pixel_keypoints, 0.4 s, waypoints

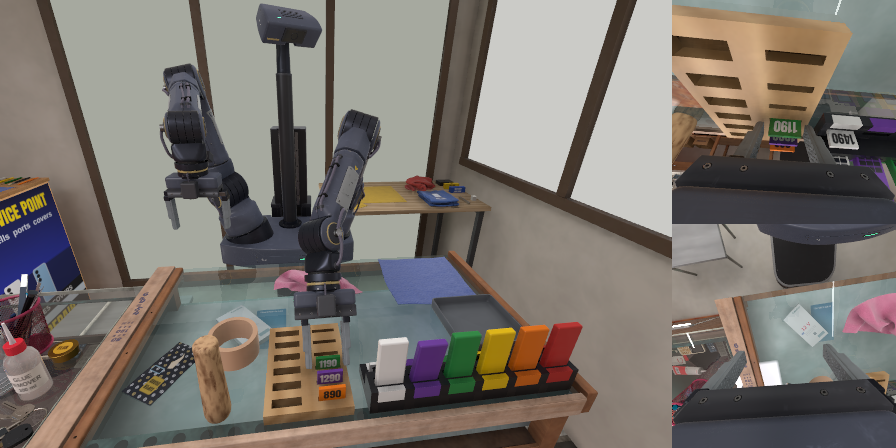R -325 -2 752, -2 92 40, 100 -1 8, 110. L -15 243 558, 6 98 -19, 99 -4 13, 56. Base. Camera 1405, 2 -92 -40

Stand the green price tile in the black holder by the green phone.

R358425500338498500393497500 L487598500510696499471702500 B500500500
